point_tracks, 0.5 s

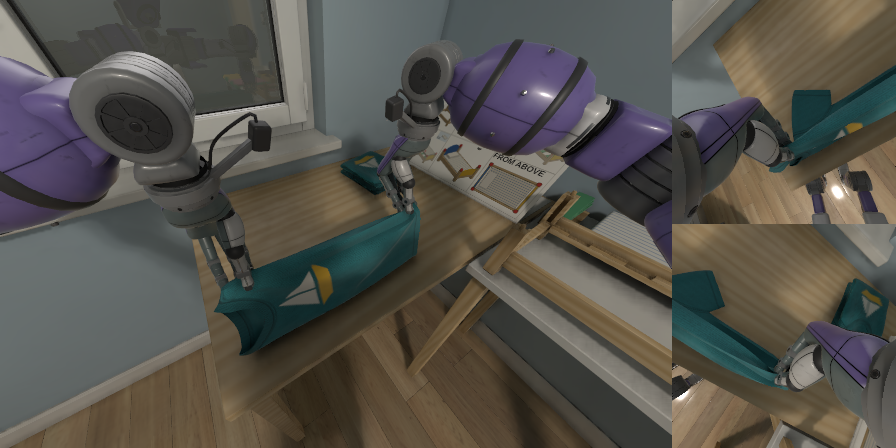R 134 -33 443, 29 93 21, -43 -6 90, 0, tips 14 36 125, 21 49 125, 3 48 125, -12 47 121. L -129 77 321, 29 93 21, 43 7 -90, 0, tips 15 -36 125, 21 -51 125, 8 -50 126, -13 -47 121. Base. Head -12 42. Camera 1185, 0 -74 -67
0: (387.9, 145.5, 0.418)
1: (406.4, 206.5, 0.434)
2: (399.2, 206.5, 0.452)
3: (0.014, 0.036, 0.125)
4: (0.021, 0.049, 0.125)
5: (0.003, 0.048, 0.125)
6: (-0.012, 0.047, 0.121)
10: (210.7, 196.2, 0.296)
11: (245.2, 278.6, 0.312)
12: (244.2, 274.6, 0.330)
13: (0.015, -0.036, 0.125)
14: (0.021, -0.051, 0.125)
15: (0.008, -0.050, 0.126)
16: (-0.013, -0.047, 0.121)
base: (0.000, 0.000, 0.000)
head: (-0.201, 0.740)

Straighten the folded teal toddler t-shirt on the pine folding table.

0: (376.3, 149.3, 0.451)
1: (394.4, 205.8, 0.465)
2: (388.2, 206.0, 0.483)
3: (0.020, 0.074, 0.105)
4: (0.018, 0.026, 0.113)
5: (0.005, 0.039, 0.119)
10: (212.2, 196.5, 0.328)
11: (243.5, 271.1, 0.343)
12: (242.8, 268.0, 0.362)
13: (0.020, -0.076, 0.104)
14: (0.019, -0.030, 0.115)
15: (0.005, -0.038, 0.119)
